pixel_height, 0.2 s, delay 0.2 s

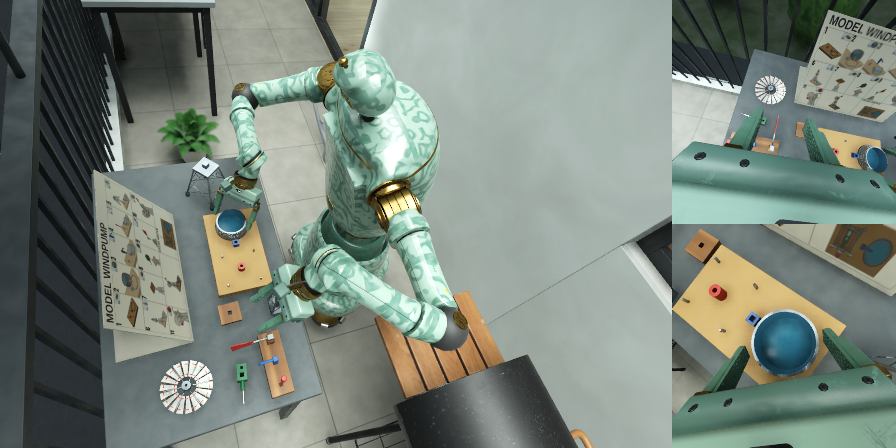R -111 1080 667, -21 85 -49, -92 -1 39, 103. L 3 841 288, -63 75 -22, -33 0 94, 57. Base. Camera 1144, 17 83 53, 98 -20 0

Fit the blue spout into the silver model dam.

R234202118500502500500 L249332264500500499487 B500500500
